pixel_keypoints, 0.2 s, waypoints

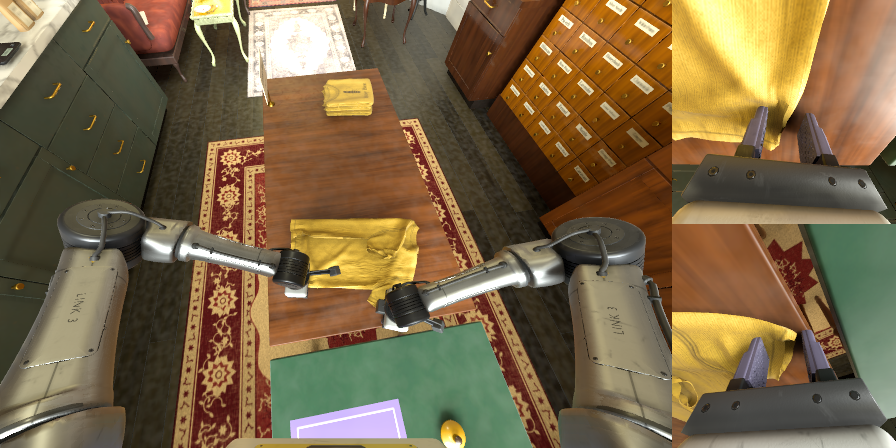R 152 250 635, 0 43 90, -20 88 -43, 43. L -101 179 668, 0 43 90, -2 90 -43, 39. Base. Head 0 64. Camera 695, 0 -44 -90

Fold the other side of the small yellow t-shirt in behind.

R563623505553610506551649500 L459574506464605501466571507 B500500500
